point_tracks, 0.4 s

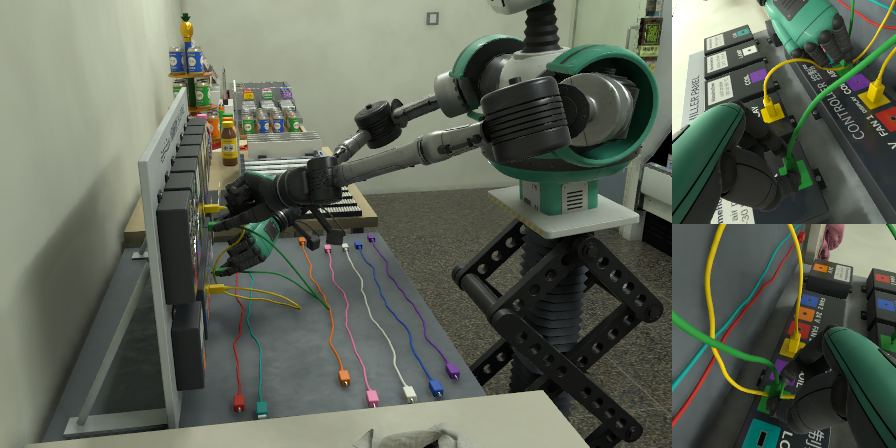R -222 91 1292, -84 54 4, 15 31 -94, 3, tips 16 34 125, 16 58 126, 6 45 63, -10 43 56, -22 42 51. L -200 -1 1109, -89 45 2, 14 31 -94, 2, tips 16 -35 124, 17 -59 126, 7 -45 63, -10 -43 56, -22 -42 51. Base. Camera 1336, -1 -95 -32
0: (275.0, 236.5, 1.287)
1: (225.1, 266.1, 1.303)
2: (225.0, 270.5, 1.281)
3: (0.016, 0.034, 0.125)
4: (0.016, 0.058, 0.126)
5: (0.006, 0.045, 0.063)
6: (-0.010, 0.043, 0.056)
7: (-0.022, 0.042, 0.051)
10: (281.2, 191.4, 1.107)
11: (219.2, 224.6, 1.098)
12: (219.5, 220.5, 1.119)
13: (0.016, -0.035, 0.124)
14: (0.017, -0.059, 0.126)
15: (0.007, -0.045, 0.063)
16: (-0.010, -0.043, 0.056)
17: (-0.022, -0.042, 0.051)
base: (0.000, 0.000, 0.000)

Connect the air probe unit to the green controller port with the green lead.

0: (269.7, 236.9, 1.288)
1: (219.7, 266.3, 1.302)
2: (219.5, 270.2, 1.283)
3: (0.020, 0.068, 0.108)
4: (0.023, 0.023, 0.107)
7: (-0.021, 0.041, 0.051)
10: (274.8, 191.8, 1.104)
11: (212.5, 224.8, 1.096)
12: (213.0, 221.3, 1.115)
13: (0.019, -0.066, 0.109)
14: (0.022, -0.027, 0.109)
15: (0.007, -0.045, 0.062)
16: (-0.010, -0.044, 0.056)
17: (-0.021, -0.041, 0.051)
